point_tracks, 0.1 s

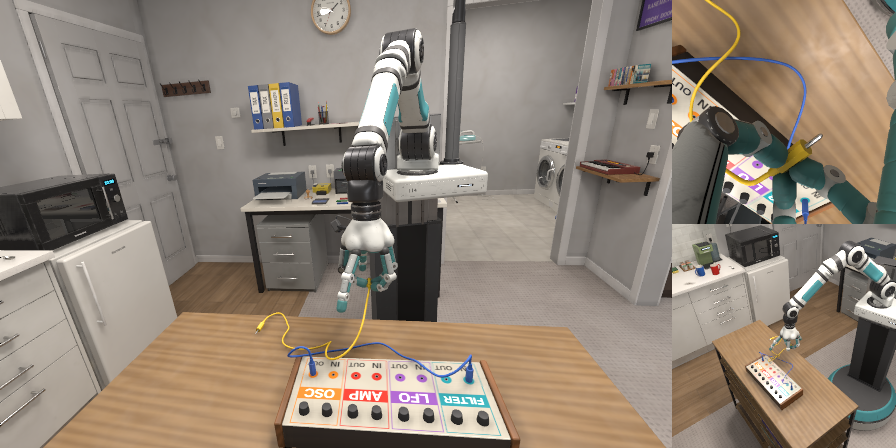R 69 133 659, 6 97 22, 96 1 -27, 10, tips 0 -10 131, 101 -32 138, 6 11 132, -10 14 132, -101 -33 138. Base. Camera 505, -7 -94 -33
0: (365.9, 230.9, 0.632)
1: (360.9, 286.1, 0.663)
2: (375.1, 287.0, 0.654)
3: (0.000, -0.010, 0.131)
4: (0.101, -0.032, 0.138)
5: (0.006, 0.011, 0.132)
6: (-0.010, 0.014, 0.132)
7: (-0.101, -0.033, 0.138)
base: (0.000, 0.000, 0.000)

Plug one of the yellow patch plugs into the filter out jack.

0: (365.9, 230.9, 0.631)
1: (361.6, 286.2, 0.662)
2: (374.4, 287.0, 0.655)
3: (0.000, 0.003, 0.120)
4: (0.110, -0.035, 0.131)
5: (0.000, -0.005, 0.120)
6: (-0.017, 0.023, 0.139)
7: (-0.112, -0.037, 0.130)
